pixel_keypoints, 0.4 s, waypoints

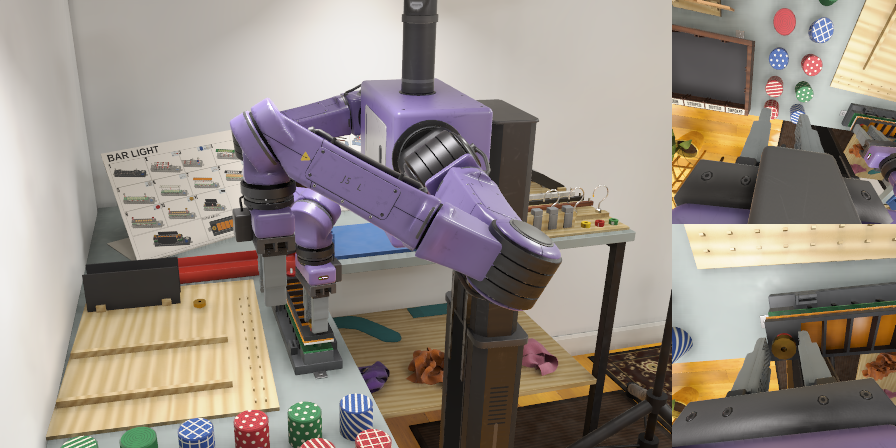R -37 178 1272, 0 94 35, -33 -33 88, 35. L -84 87 917, 1 93 36, -24 -35 91, 32. Base. Camera 1540, -1 -93 -36

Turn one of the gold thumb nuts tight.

R477553500494644515465640485 L433469500 B500500500
